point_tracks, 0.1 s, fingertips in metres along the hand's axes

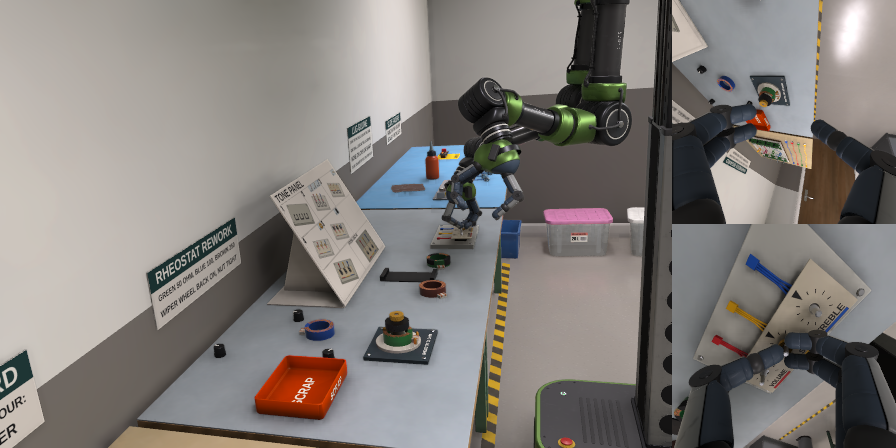R 371 14 1798, 9 96 28, 91 -19 37, 0, tips 0 -9 128, 12 9 131, -12 7 130. L 288 -25 1239, -33 94 -2, 84 29 -45, 56, tips 0 37 134, 12 -36 136, -12 -36 136. Base. Camera 572, -9 -96 -28
0: (459.8, 187.9, 1.765)
1: (458.4, 228.3, 1.795)
2: (464.1, 226.9, 1.802)
3 thumb: (0.000, -0.009, 0.128)
4 index: (0.012, 0.009, 0.131)
5 middle: (-0.012, 0.007, 0.130)
10: (496.9, 154.9, 1.241)
11: (495.4, 216.1, 1.222)
12: (459.9, 205.5, 1.256)
13 thumb: (0.000, 0.037, 0.134)
14 index: (0.012, -0.036, 0.136)
15 middle: (-0.012, -0.036, 0.136)
base: (0.000, 0.000, 0.000)

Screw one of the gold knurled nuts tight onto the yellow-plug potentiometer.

0: (459.9, 188.1, 1.765)
1: (458.4, 228.5, 1.795)
2: (464.1, 227.1, 1.802)
3 thumb: (0.000, -0.008, 0.128)
4 index: (0.012, 0.008, 0.131)
5 middle: (-0.012, 0.005, 0.130)
10: (496.9, 154.9, 1.241)
11: (495.2, 216.0, 1.222)
12: (460.0, 205.6, 1.256)
13 thumb: (0.000, 0.036, 0.134)
